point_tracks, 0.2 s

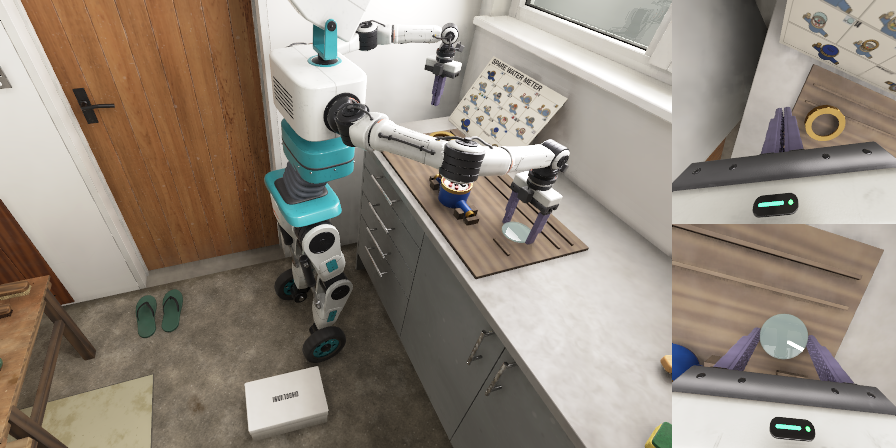R 546 16 1153, -1 74 67, 39 62 -68, 87. L 404 -496 1566, -2 74 67, 74 47 -49, 3. Base. Camera 1719, 2 -74 -67
0: (531.7, 196.6, 1.073)
1: (505.2, 217.3, 1.190)
2: (530.7, 239.9, 1.117)
10: (440.6, 71.2, 1.485)
11: (437.0, 101.8, 1.560)
12: (432.1, 100.0, 1.571)
base: (0.000, 0.000, 0.000)

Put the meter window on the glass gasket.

0: (529.4, 187.1, 1.064)
1: (503.3, 209.1, 1.180)
2: (528.0, 230.7, 1.109)
10: (440.6, 71.1, 1.485)
11: (437.3, 101.8, 1.559)
12: (431.7, 99.8, 1.572)
